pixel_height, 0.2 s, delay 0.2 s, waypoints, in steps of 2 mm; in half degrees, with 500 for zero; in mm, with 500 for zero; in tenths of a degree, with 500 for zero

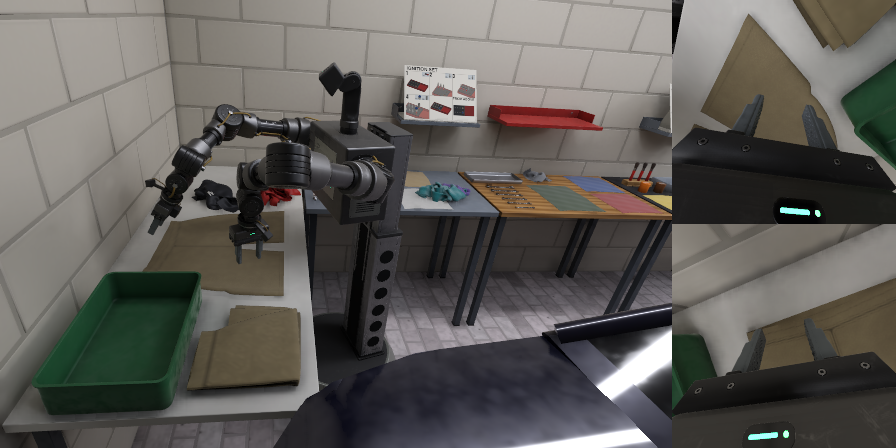R -577 688 1207, -49 87 1, 3 0 100, 55. L -225 688 1054, -6 99 11, -83 1 -56, 55. Base. Camera 1626, 3 46 89, 100 -7 0

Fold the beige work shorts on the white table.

R152236454500494501500 L255265454503518501500 B501500500
